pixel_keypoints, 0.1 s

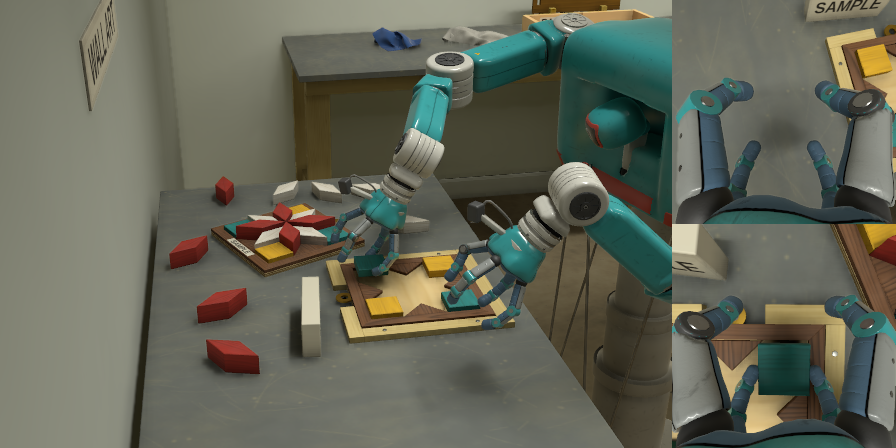R 40 57 1562, -48 83 29, 50 -1 87, 86, tips 0 -55 123, 54 0 123, 0 45 122, -45 0 123. L 193 107 1252, -62 69 37, -50 -71 48, 75, tips 0 45 123, 44 0 123, 0 -44 123, -44 0 123. Base. Camera 759, -2 -91 -42

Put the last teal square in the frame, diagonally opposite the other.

R554463501509549505533545497t500500500i501500500m500495500r506500499 L691524500612571501653649499t500500500i500500500m500500500r500500500 B500500500
